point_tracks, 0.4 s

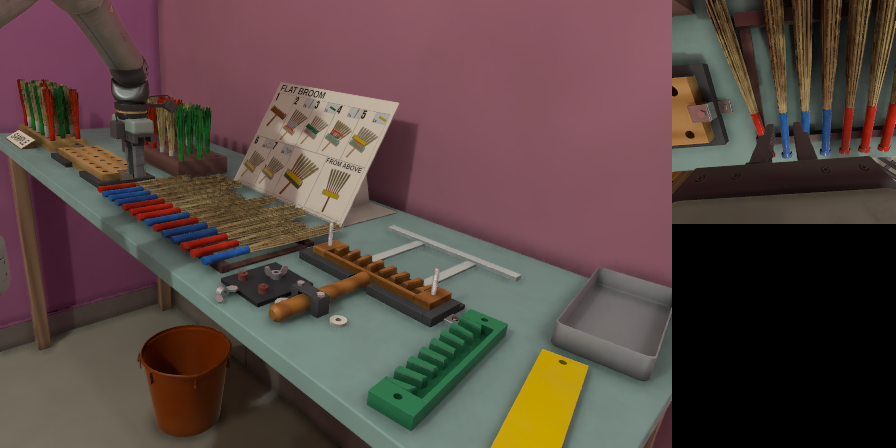R -456 -122 1124, -7 94 34, 70 29 -65, 25. Camera 373, 8 -94 -34
0: (131.3, 116.2, 1.084)
1: (130.6, 167.3, 1.139)
2: (139.1, 171.7, 1.110)

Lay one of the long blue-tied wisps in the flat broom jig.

0: (132.9, 125.8, 1.092)
1: (132.2, 176.0, 1.148)
2: (140.6, 180.6, 1.118)
